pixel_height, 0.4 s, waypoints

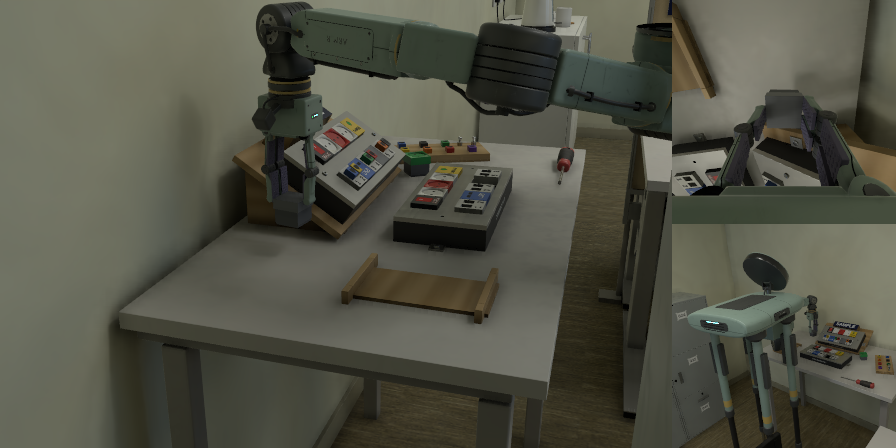R -72 362 1124, 0 100 0, -87 0 48, 44. Base. Camera 464, -1 35 94, 100 1 0

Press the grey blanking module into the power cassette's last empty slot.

R335138172500568500489 B499500500
